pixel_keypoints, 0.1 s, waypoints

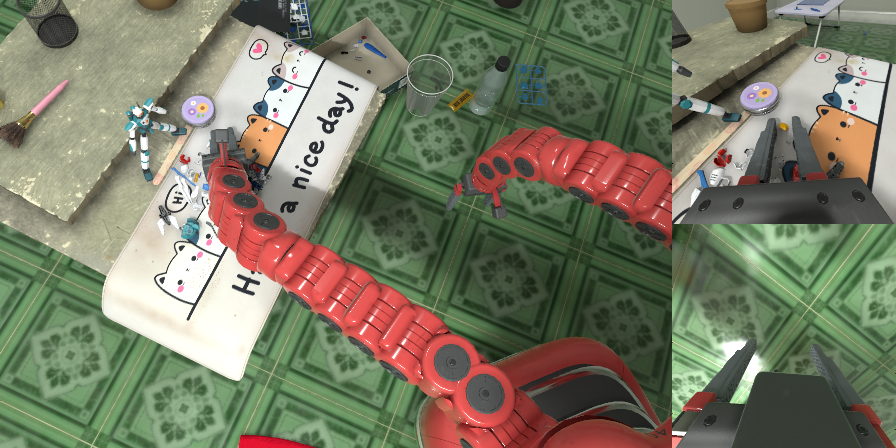R 313 -48 1312, -4 33 94, 99 -10 8, 80. L -232 -182 1138, -21 -60 77, 97 -19 11, 23. Camera 1361, 4 -33 -94

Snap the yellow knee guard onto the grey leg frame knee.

R645437500 L390412500
